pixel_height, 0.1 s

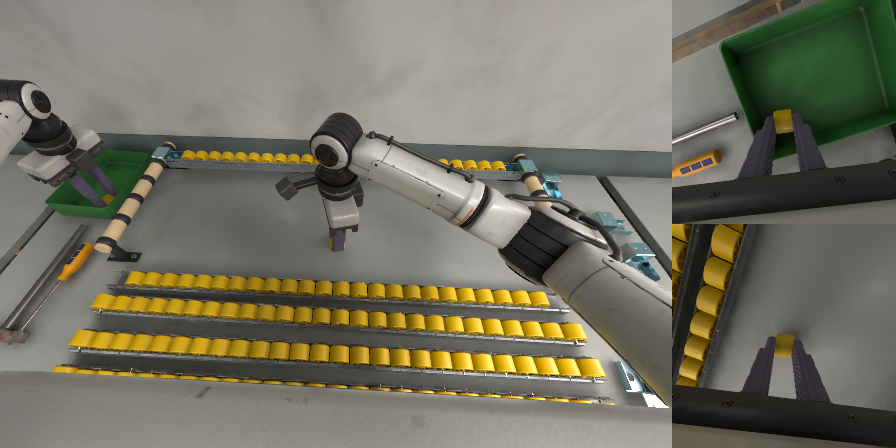R 1 492 309, 0 100 0, -21 0 98, 24. L -565 488 428, -16 99 5, 30 0 95, 24. Base. Head 3 54. Camera 525, 0 81 58, 100 0 0

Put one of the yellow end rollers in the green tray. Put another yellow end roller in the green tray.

R336239033500500500518 L105197037500500500516 B500500500 E501500
